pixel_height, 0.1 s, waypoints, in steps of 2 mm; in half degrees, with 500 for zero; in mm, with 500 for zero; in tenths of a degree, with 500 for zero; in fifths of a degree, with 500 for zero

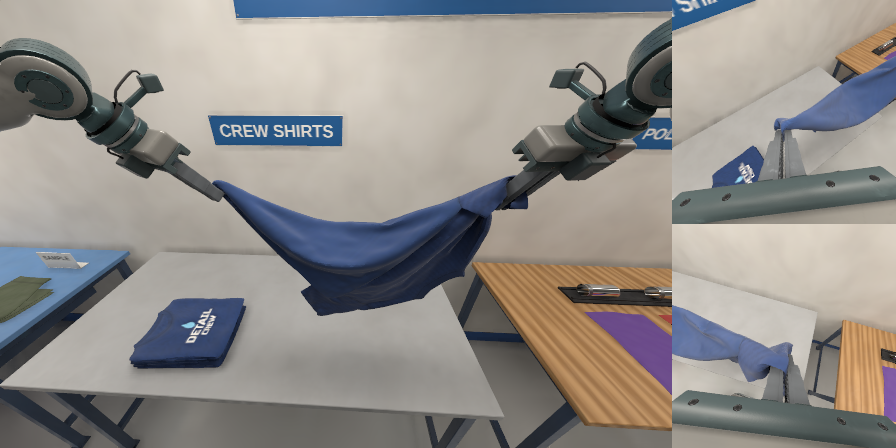R 335 190 413, -6 85 52, 99 0 10, 4. L -266 190 457, 30 79 54, 87 0 -49, 4. Base. Head 4 30. Camera 1672, 0 50 86, 100 0 0

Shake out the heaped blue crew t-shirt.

R501201742500500500496 L213193741500500500496 E500500
